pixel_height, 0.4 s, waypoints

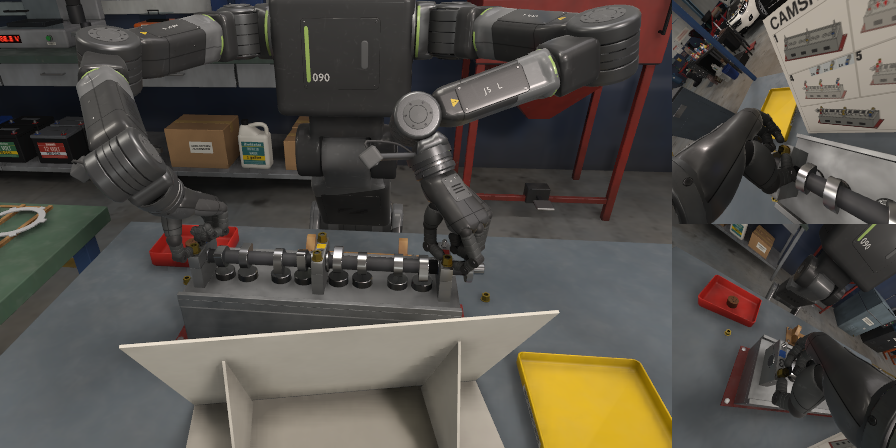R -231 420 642, 1 100 0, 38 0 92, 9, tips 17 30 106, 18 64 108, 6 43 74, -10 40 66, -21 39 59. L 158 421 593, -1 100 -1, -61 0 80, 9, tips 18 -30 106, 18 -64 108, 6 -43 74, -10 -40 66, -21 -39 59. Base. Camera 582, -1 50 86, 100 2 0

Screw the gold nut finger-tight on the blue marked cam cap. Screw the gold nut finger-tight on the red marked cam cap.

R196251161500411501499t500499500i500500500m500500500r500500500l500500500 L446263161501410499500t500500500i499499500m500500500r500500500l499500499 B500500500
